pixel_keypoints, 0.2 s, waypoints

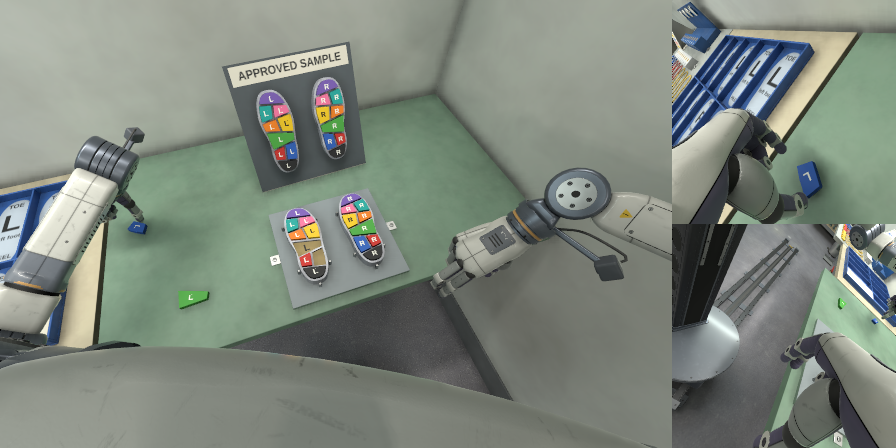R 239 104 549, -1 54 84, -94 28 -19, 86, tips 15 -4 124, 24 98 126, 6 98 126, -10 40 66, -22 39 60. L -487 -19 683, 0 54 84, 99 8 -6, 32, tips 16 -14 125, 15 -78 125, 6 -43 74, -10 -40 66, -21 -39 60. Base. Head 10 57. Camera 625, 0 -54 -84

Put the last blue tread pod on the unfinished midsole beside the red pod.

R657537500652568501601596499t500500500i500500500m500501500r500500500l500500500 L260444529307495525282492525t500500500m500500500r500500500l500500500 B500500500
